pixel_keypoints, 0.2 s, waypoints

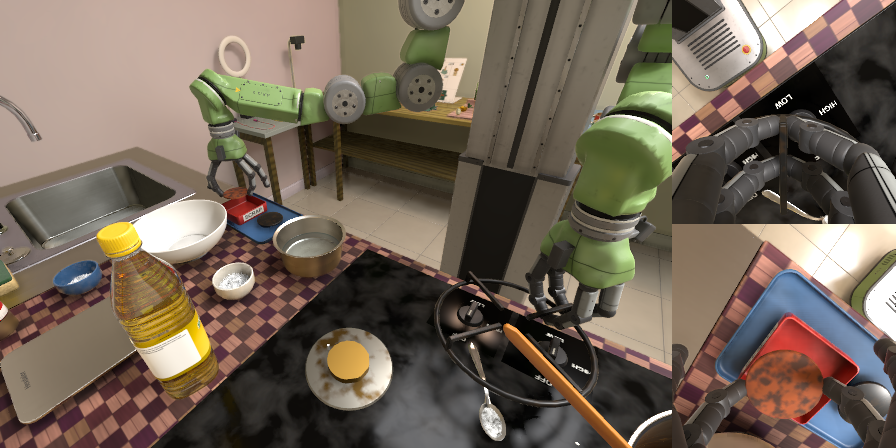R -274 -99 863, 6 83 56, 100 -3 -6, 126, tips 18 -83 143, 18 79 144, -18 39 148, -18 -39 148. L 322 126 450, 10 82 56, 25 53 -81, 0, tips 19 6 146, 18 -9 146, -18 -5 145, -18 5 146. Base. Camera 444, -5 -83 -56

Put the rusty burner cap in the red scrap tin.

R390383498375447498427444498t500500500i500499500m500487499r500513498 L751531499726636499714621499t500477486i500534479m500529481r500470479 B500500500
